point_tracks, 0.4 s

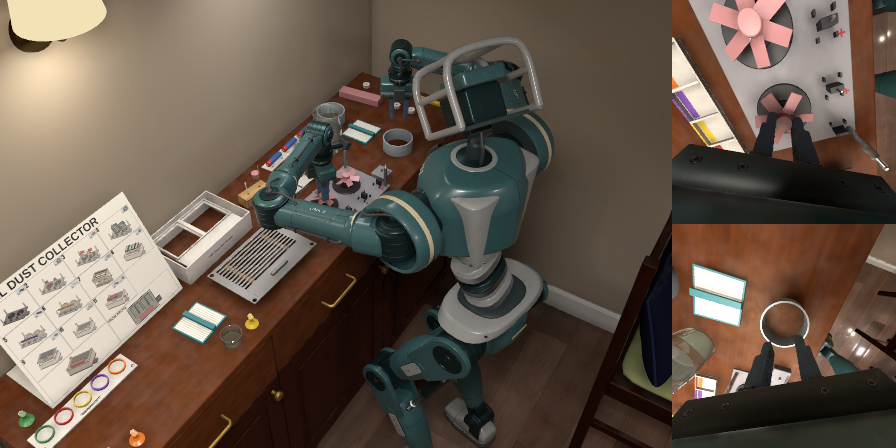R 190 -333 2106, 3 72 69, 100 3 -7, 29. L -36 -88 1967, 4 72 69, 38 63 -68, 21. Base. Camera 1359, -4 -72 -70
0: (398.9, 78.9, 2.023)
1: (389.5, 113.1, 2.108)
2: (405.6, 113.4, 2.104)
10: (319.8, 158.7, 1.884)
11: (324.8, 196.3, 1.953)
12: (319.5, 187.7, 1.981)
base: (0.000, 0.000, 0.000)

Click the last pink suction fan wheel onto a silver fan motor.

0: (398.8, 78.9, 2.023)
1: (389.4, 113.1, 2.108)
2: (405.5, 113.4, 2.104)
10: (320.1, 163.9, 1.895)
11: (323.8, 198.9, 1.972)
12: (321.2, 194.6, 1.985)
